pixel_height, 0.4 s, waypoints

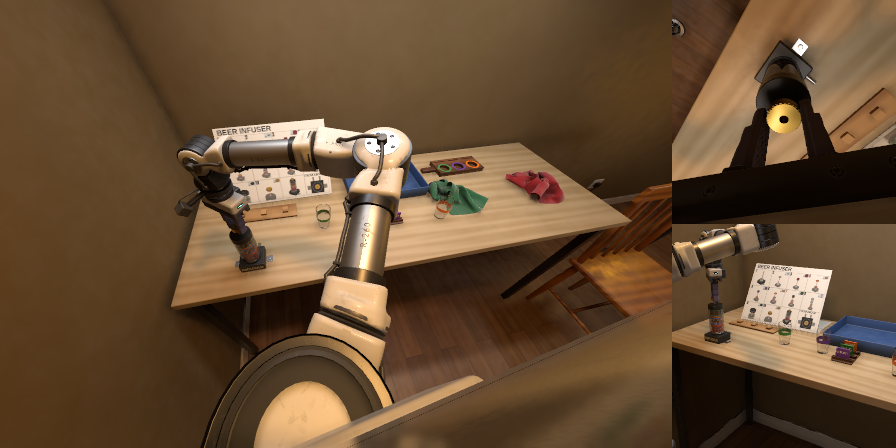R -277 476 406, -1 100 1, -89 -1 46, 31. Camera 660, 0 75 66, 100 0 0

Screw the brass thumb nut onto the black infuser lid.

R237227175500500500495
